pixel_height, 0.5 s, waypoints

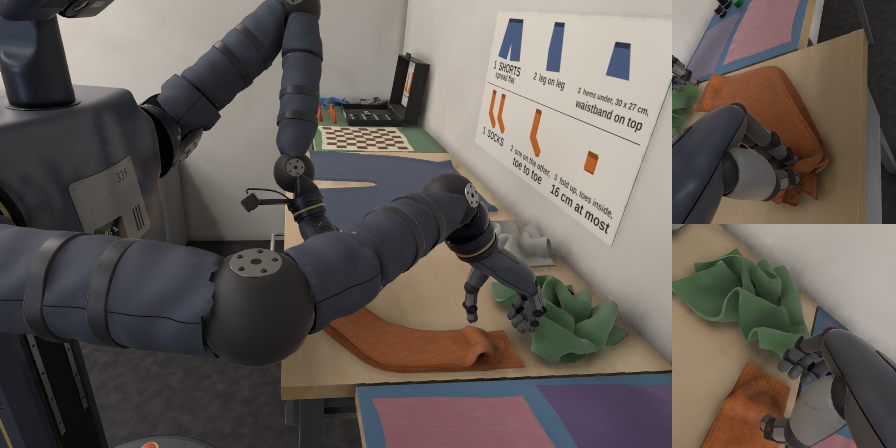R 258 417 545, 0 100 0, 100 0 5, 48, tips 15 15 124, 21 79 125, 4 79 125, -13 79 122, -27 81 109. L -7 465 653, 0 100 0, -64 1 77, 0, tips 15 -37 126, 22 -51 126, 4 -52 125, -12 -47 121, -27 -49 109. Base. Camera 624, 2 45 89, 100 -4 0

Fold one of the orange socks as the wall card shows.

R493314206500500500501t500500500i500500500m500500500r500500500l500500500 L320294157500500501500t504464483i497520491m501508496r500500500l500500500 B500500500
